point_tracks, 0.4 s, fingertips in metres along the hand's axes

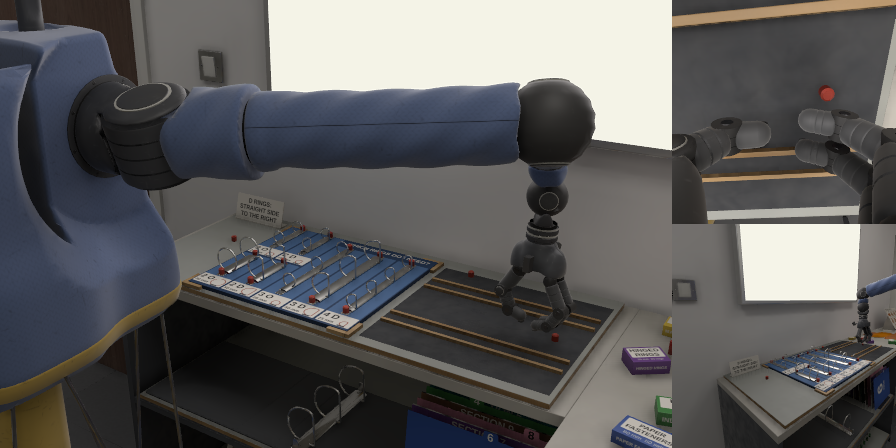R 385 197 1598, -5 95 32, 74 25 -63, 22, tips 0 -23 159, 15 22 160, -15 21 160. Base. Camera 1599, -1 -93 -36
0: (536.6, 266.1, 1.560)
1: (519.5, 318.9, 1.611)
2: (538.5, 325.8, 1.585)
3 thumb: (0.000, -0.023, 0.159)
4 index: (0.015, 0.022, 0.160)
5 middle: (-0.015, 0.021, 0.160)
base: (0.000, 0.000, 0.000)

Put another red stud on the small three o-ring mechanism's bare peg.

0: (560.6, 272.2, 1.551)
1: (543.3, 325.3, 1.602)
2: (562.8, 332.2, 1.576)
4 index: (0.015, 0.021, 0.160)
